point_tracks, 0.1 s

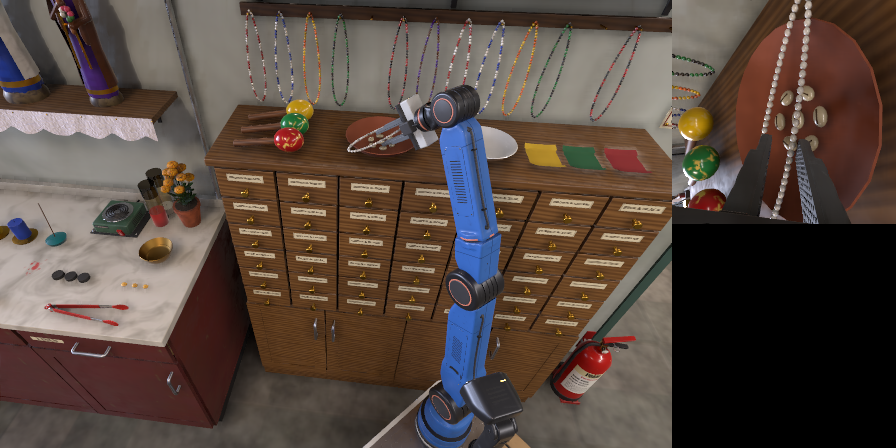R 140 -255 1167, -50 7 86, 46 86 20, 27. Camera 2055, 0 -72 -69
0: (410.3, 124.0, 1.064)
1: (379.5, 128.4, 1.162)
2: (386.5, 143.0, 1.172)

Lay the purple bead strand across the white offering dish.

0: (415.7, 125.2, 1.051)
1: (383.3, 126.8, 1.147)
2: (389.7, 141.8, 1.159)
